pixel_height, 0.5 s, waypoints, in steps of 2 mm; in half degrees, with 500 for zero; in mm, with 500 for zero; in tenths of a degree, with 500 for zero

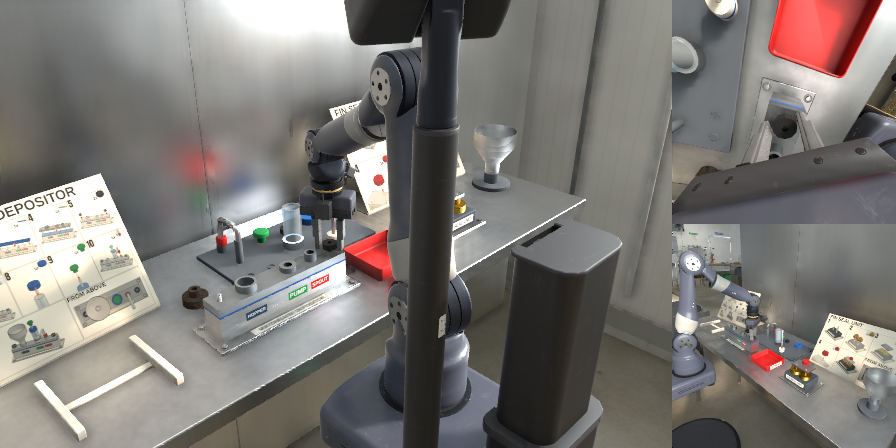R -29 647 1196, 0 100 0, 97 0 -25, 38. Base. Camera 1647, -1 45 89, 100 2 0

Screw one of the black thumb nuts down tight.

R328242500500457499500 B500500500
